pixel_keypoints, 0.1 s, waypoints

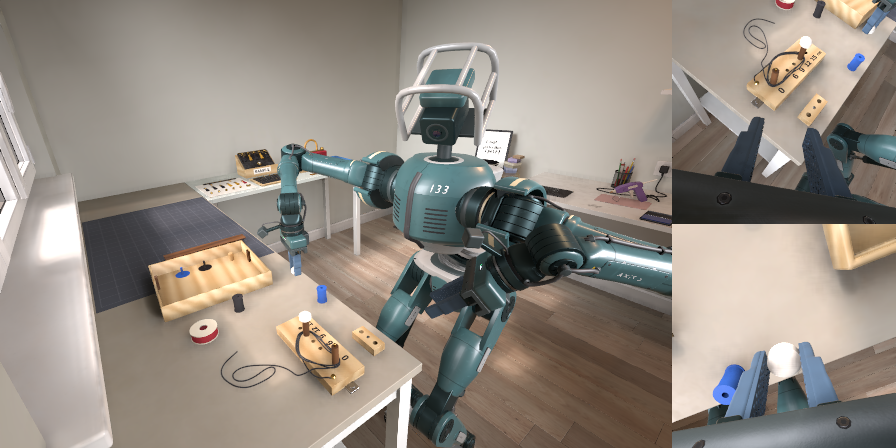R -123 135 1022, 3 92 39, -43 -34 84, 29. L 181 143 608, -66 50 56, 41 -38 83, 38. Base. Camera 604, -3 -92 -39

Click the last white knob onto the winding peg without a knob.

R457493449462552464458548442 L660575498 B500500500
